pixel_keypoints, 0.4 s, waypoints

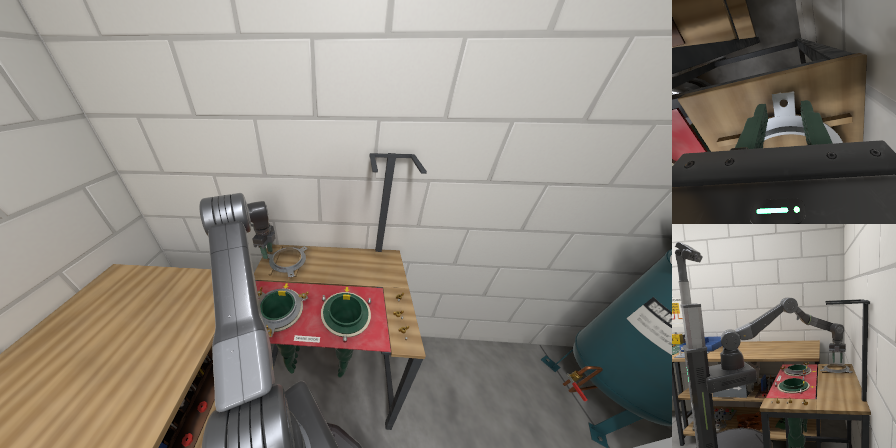R -316 133 1038, 0 83 56, 21 -55 81, 38. Camera 728, 0 -83 -56

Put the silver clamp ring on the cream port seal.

R428514509429551509435539508
